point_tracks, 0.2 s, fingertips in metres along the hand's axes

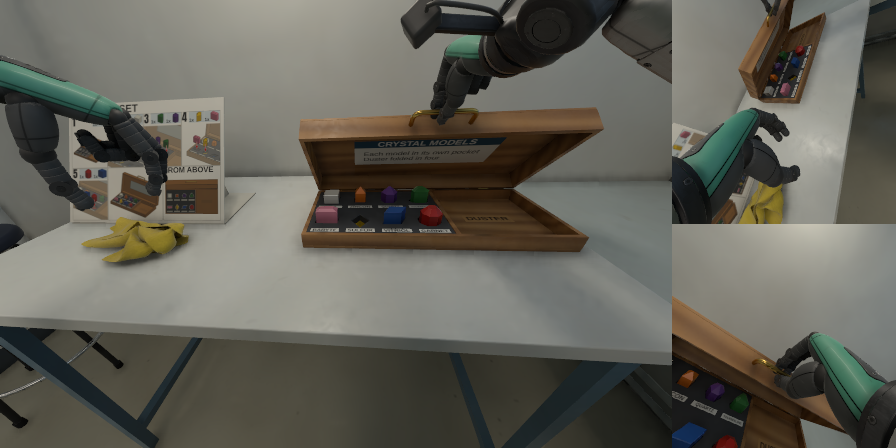R 174 -181 367, 9 39 92, 5 -92 39, 0, tips 15 39 124, 24 52 126, 6 51 124, -10 43 56, -22 42 51. L -259 -41 268, 2 86 51, -77 34 -54, 49, tips 16 -15 125, 24 -79 125, 6 -78 126, -10 -41 66, -21 -39 60. Base. Head 6 5. Camera 266, -5 -86 -51
0: (478.2, 23.8, 0.257)
1: (442.4, 116.6, 0.363)
2: (440.7, 107.7, 0.371)
3 thumb: (0.015, 0.039, 0.124)
4 index: (0.024, 0.052, 0.126)
5 middle: (0.006, 0.051, 0.124)
6 ring: (-0.010, 0.043, 0.056)
7 little: (-0.022, 0.042, 0.051)
10: (51.4, 67.1, 0.208)
11: (78.0, 196.8, 0.250)
12: (152.8, 182.1, 0.287)
13 thumb: (0.016, -0.015, 0.125)
14 index: (0.024, -0.079, 0.125)
15 middle: (0.006, -0.078, 0.126)
16 ring: (-0.010, -0.041, 0.066)
17 little: (-0.021, -0.039, 0.060)
base: (0.000, 0.000, 0.000)
head: (0.105, 0.086)

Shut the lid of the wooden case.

0: (485.2, 59.1, 0.239)
1: (445.6, 144.9, 0.346)
2: (443.8, 134.7, 0.353)
3 thumb: (0.016, 0.050, 0.120)
4 index: (0.023, 0.047, 0.124)
5 middle: (0.006, 0.048, 0.123)
6 ring: (-0.011, 0.042, 0.056)
7 little: (-0.021, 0.041, 0.051)
10: (49.6, 66.7, 0.206)
11: (76.3, 197.2, 0.248)
12: (152.0, 182.3, 0.286)
13 thumb: (0.015, -0.015, 0.125)
14 index: (0.024, -0.078, 0.125)
